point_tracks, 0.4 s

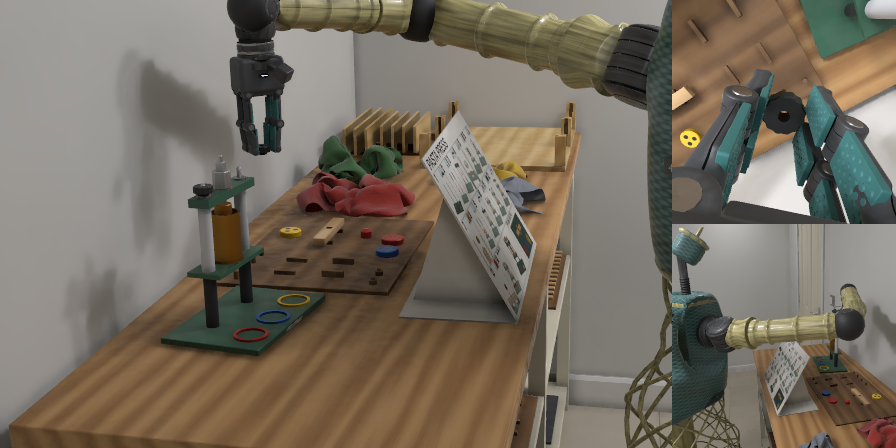R -130 -143 1916, 4 96 28, -90 16 -42, 28. Base. Camera 643, -4 -96 -27
0: (256.0, 71.3, 1.882)
1: (272.8, 138.6, 1.926)
2: (247.4, 142.2, 1.906)
base: (0.000, 0.000, 0.000)

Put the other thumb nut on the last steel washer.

0: (238.5, 64.4, 1.793)
1: (252.0, 135.2, 1.838)
2: (233.8, 138.9, 1.814)
